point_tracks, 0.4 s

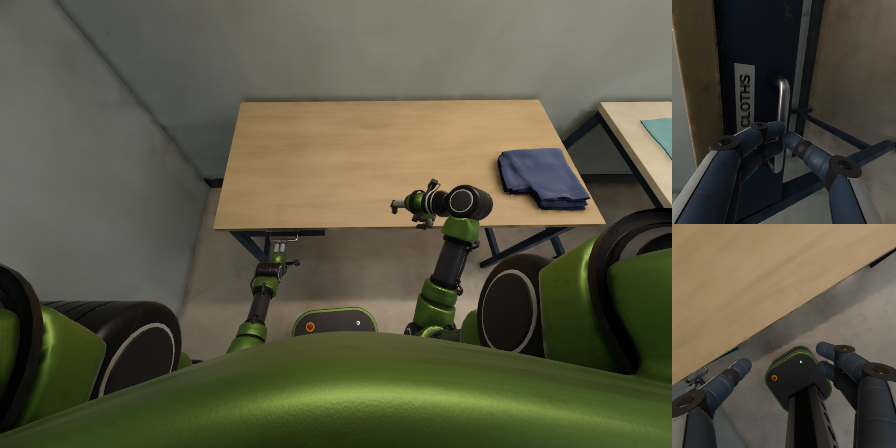R 227 -22 755, -1 24 97, 90 42 -9, 70, tips 0 -44 145, 12 42 146, -12 43 147. L -225 89 1027, -1 -59 80, 0 80 59, 0, tips 0 7 144, 12 -7 146, -12 -7 146. Base. Camera 1706, 0 -42 -91
0: (421.1, 203.9, 0.638)
1: (394.0, 209.8, 0.759)
2: (420.6, 221.9, 0.751)
3: (0.000, -0.044, 0.145)
4: (0.012, 0.042, 0.146)
5: (-0.012, 0.043, 0.147)
10: (277.1, 264.5, 0.931)
11: (282.6, 245.6, 1.033)
12: (282.0, 242.1, 1.021)
13: (0.000, 0.007, 0.144)
14: (0.012, -0.007, 0.146)
15: (-0.012, -0.007, 0.146)
base: (0.000, 0.000, 0.000)

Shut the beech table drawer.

0: (421.2, 204.0, 0.638)
1: (394.0, 210.0, 0.758)
2: (420.7, 222.0, 0.750)
3: (0.000, -0.044, 0.146)
4: (0.012, 0.043, 0.146)
10: (274.2, 277.1, 0.885)
11: (281.0, 261.3, 1.003)
12: (279.1, 249.7, 0.969)
13: (0.000, 0.033, 0.146)
14: (0.012, -0.032, 0.147)
15: (-0.012, -0.032, 0.147)
